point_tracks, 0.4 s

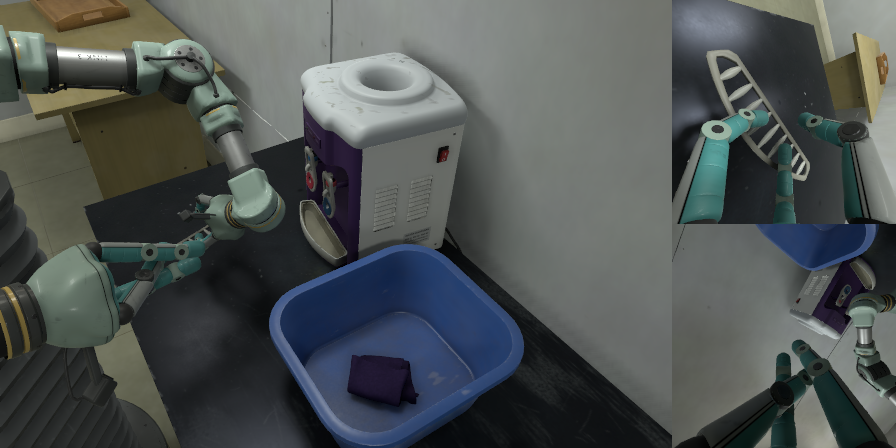R -155 41 549, 71 -24 67, -68 -48 55, 26, tips 0 34 130, 13 12 155, -10 5 154. L -279 2 1130, -59 15 79, -47 -86 -20, 41, tips 0 27 147, 26 -13 147, -26 -14 147. Camera 833, 0 -76 -66
0: (67.8, 301.4, 0.469)
1: (199.0, 274.0, 0.536)
2: (176.0, 251.2, 0.562)
3: (0.000, 0.034, 0.130)
4: (0.013, 0.012, 0.155)
5: (-0.010, 0.005, 0.154)
10: (230.2, 215.2, 1.035)
11: (198.5, 211.7, 1.124)
12: (213.4, 236.0, 1.136)
13: (0.000, 0.027, 0.147)
14: (0.026, -0.013, 0.147)
15: (-0.026, -0.014, 0.147)

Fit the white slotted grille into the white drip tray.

0: (67.8, 301.4, 0.469)
1: (199.1, 274.0, 0.536)
2: (176.0, 251.1, 0.562)
5: (-0.015, 0.008, 0.155)
10: (230.1, 218.1, 1.029)
11: (214.7, 210.6, 1.137)
12: (222.0, 230.8, 1.141)
14: (0.004, -0.011, 0.140)
15: (-0.004, -0.010, 0.139)
